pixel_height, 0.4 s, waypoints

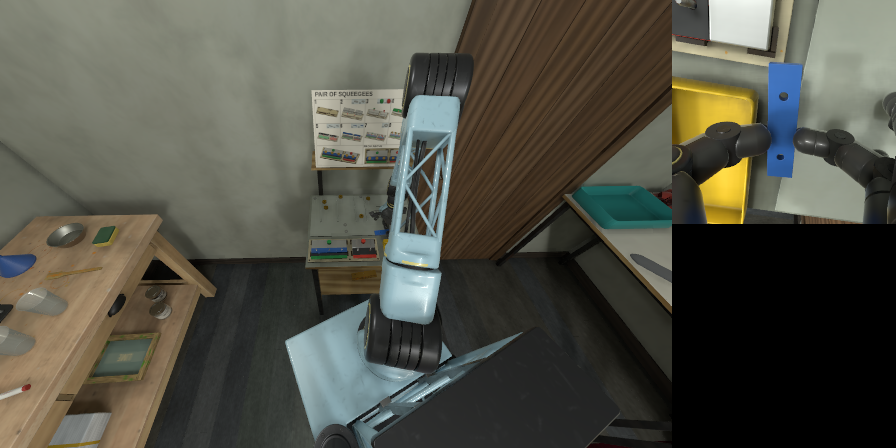R 250 882 665, 0 100 -3, -13 3 99, 17, tips 0 -23 158, 30 94 177, 0 18 160, -30 94 176. Camera 936, 0 78 63, 100 0 0

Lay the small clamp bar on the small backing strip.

R373239059499510500485t500507497i500500500m500490495r500500500
